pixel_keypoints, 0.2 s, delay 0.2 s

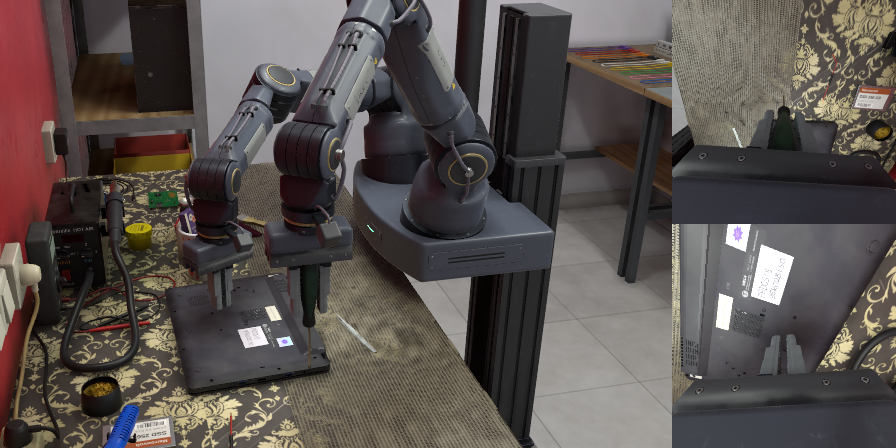R -198 131 1381, -1 91 41, -75 27 -61, 7. L -37 111 1105, -1 91 41, -97 9 -23, 26. Base. Camera 747, 1 -91 -41

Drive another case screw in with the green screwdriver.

R380518506389605509378618502 L471500500465619503479616497 B500500500
